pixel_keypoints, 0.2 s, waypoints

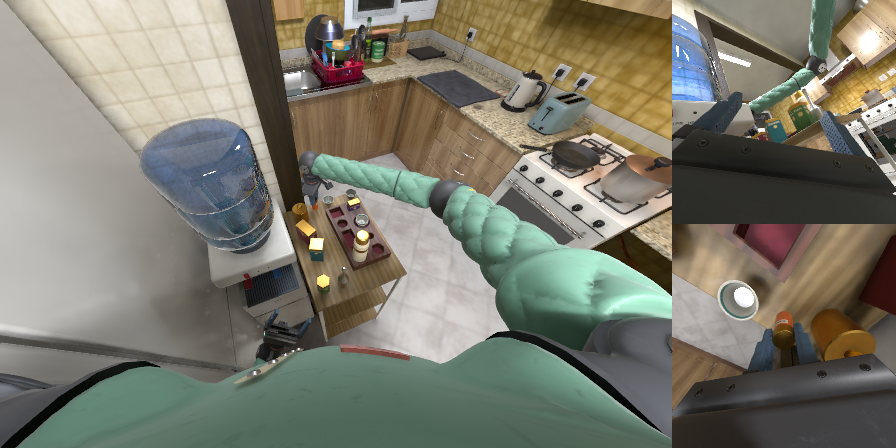R -98 -109 1015, 0 58 81, -33 77 -55, 27. L -149 323 771, 51 -79 -33, 85 40 35, 110. Base. Head -4 54. Camera 831, 0 -58 -81

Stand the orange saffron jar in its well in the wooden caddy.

R479430465482457461481462476 L442670500473645500439631500 B500500500 E500499
